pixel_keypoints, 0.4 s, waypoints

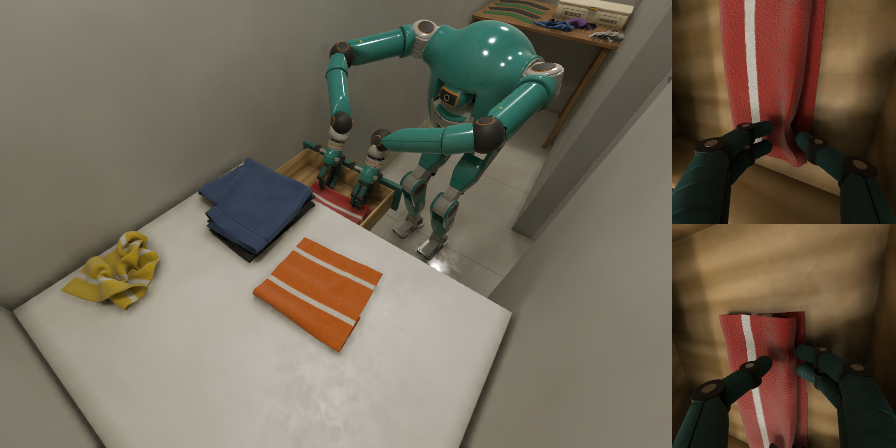R -37 -147 1151, -24 82 52, 55 -32 77, 25, tips 0 -21 145, 12 21 146, -12 21 147. L 86 -73 1091, -26 83 49, 55 -29 79, 25, tips 0 22 145, 12 -20 146, -12 -20 146. Base. Camera 1490, 2 -65 -76

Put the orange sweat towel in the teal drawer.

R498390492486437489494432496t500495500i500504500m500504500 L534416492527460496520465488t500505500i500495500m500495500 B500500500
